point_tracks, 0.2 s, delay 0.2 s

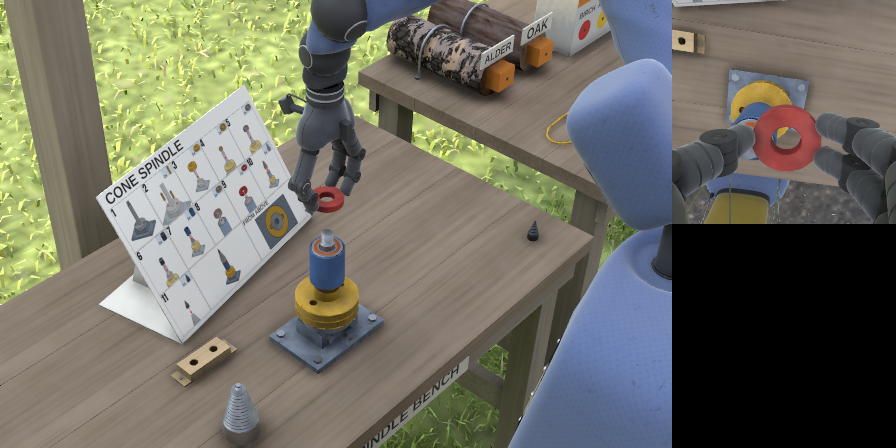R -18 -54 1703, -1 78 63, 62 -49 62, 48, tips 0 -35 176, 15 35 178, -15 36 178. Base. Camera 1297, 1 -78 -62
0: (324.0, 129.5, 1.628)
1: (311.1, 200.3, 1.682)
2: (336.8, 180.9, 1.724)
3: (0.000, -0.035, 0.176)
4: (0.015, 0.035, 0.178)
5: (-0.015, 0.036, 0.178)
base: (0.000, 0.000, 0.000)

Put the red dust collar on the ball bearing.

0: (323.5, 154.0, 1.601)
1: (313.5, 223.4, 1.658)
2: (334.0, 207.5, 1.692)
3: (0.000, -0.018, 0.171)
4: (0.015, 0.021, 0.175)
5: (-0.015, 0.022, 0.175)
